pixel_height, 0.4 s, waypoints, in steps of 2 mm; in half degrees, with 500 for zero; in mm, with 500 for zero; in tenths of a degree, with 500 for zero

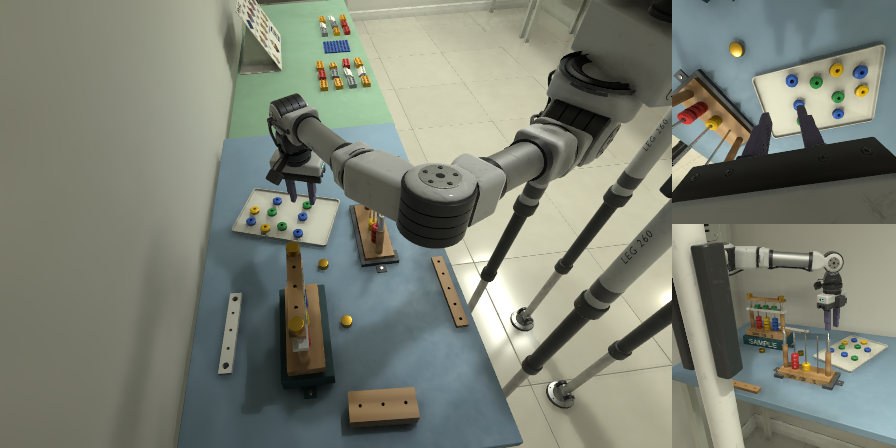R -100 594 617, 1 100 1, -97 1 23, 36. Base. Camera 1521, -3 75 67, 100 4 0

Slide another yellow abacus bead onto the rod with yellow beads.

R261216427501529502500 B500500500
